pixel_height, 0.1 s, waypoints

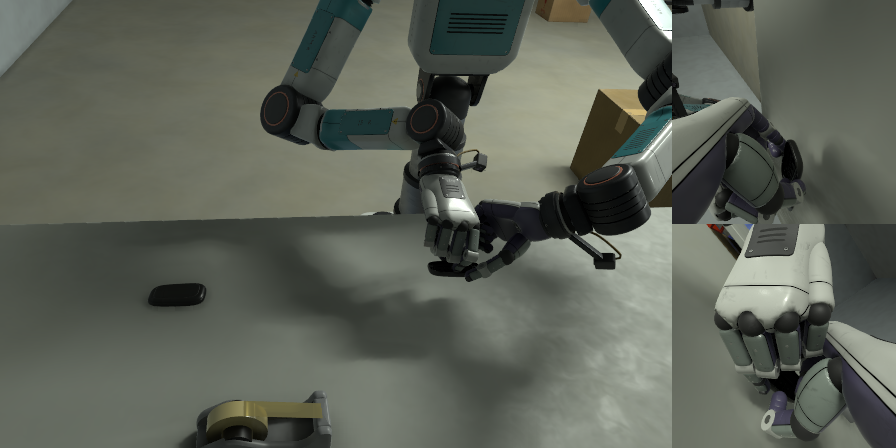R 199 525 614, -9 93 -34, 22 -32 -92, 14, tips 17 24 104, 17 70 106, 6 36 85, -9 30 74, -18 31 66. L 224 520 619, -74 59 -32, 21 -24 -95, 19, tips 14 -17 122, 16 -69 123, 7 -33 76, -8 -29 68, -17 -31 61. Camera 583, 4 59 80, 100 -6 0

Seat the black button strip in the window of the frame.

R447266059500500500499t500500500i501500500m500501502r500501503l500500502 L464263064500500500484t501493499i500507499m500500500r500500498l501500500
